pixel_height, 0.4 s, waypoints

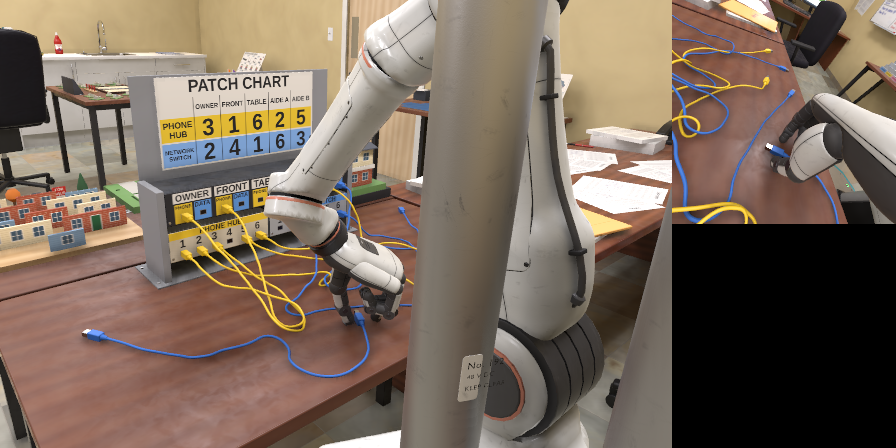R 61 487 823, -4 98 18, 98 0 22, 16, tips 21 40 176, 23 93 178, 7 62 106, -14 57 94, -30 55 85. Base. Camera 508, 1 36 93, 100 -2 0

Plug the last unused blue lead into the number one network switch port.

R362315018500500500493t500505500i501497500m499500500r500500500l500500500 B500500500
